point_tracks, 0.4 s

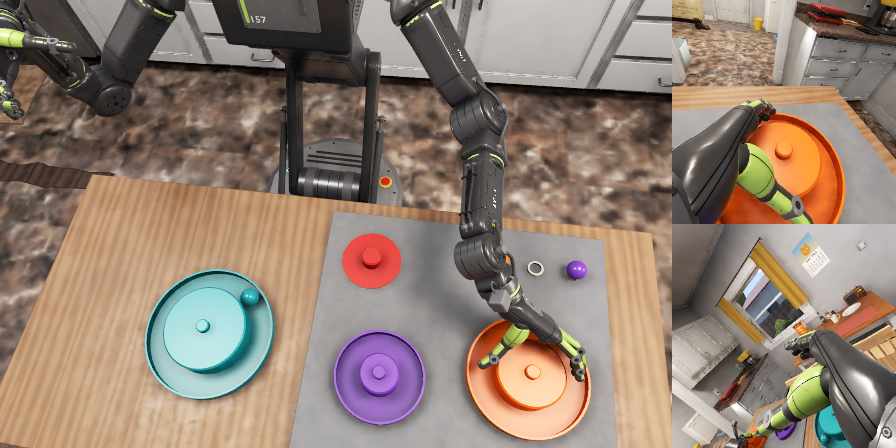R -422 -217 703, 92 34 -21, -40 75 -52, 96, tips 15 -12 123, 21 106 124, 4 106 125, -13 107 122, -28 104 102. L 323 251 831, -5 95 31, -99 -9 12, 96, tips 15 29 112, 21 -125 111, 4 -124 113, -12 -126 109, -29 -121 88. Base. Camera 939, -9 -44 -89
0: (-27.3, 46.9, 0.728)
1: (65.5, 46.7, 0.734)
2: (6.9, 95.2, 0.673)
3: (0.015, -0.012, 0.123)
4: (0.021, 0.106, 0.124)
5: (0.004, 0.106, 0.125)
6: (-0.013, 0.107, 0.122)
7: (-0.028, 0.104, 0.102)
10: (540.5, 308.7, 0.793)
11: (492.3, 368.5, 0.838)
12: (564.0, 377.1, 0.824)
13: (0.015, 0.029, 0.112)
14: (0.021, -0.125, 0.111)
15: (0.004, -0.124, 0.113)
16: (-0.012, -0.126, 0.109)
17: (-0.029, -0.121, 0.088)
base: (0.000, 0.000, 0.000)

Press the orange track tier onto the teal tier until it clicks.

0: (-27.4, 46.9, 0.728)
1: (65.4, 46.7, 0.734)
2: (6.9, 95.1, 0.673)
10: (538.4, 310.4, 0.802)
11: (490.9, 369.5, 0.847)
12: (561.8, 377.9, 0.833)
13: (0.015, 0.031, 0.111)
14: (0.021, -0.124, 0.112)
15: (0.004, -0.125, 0.113)
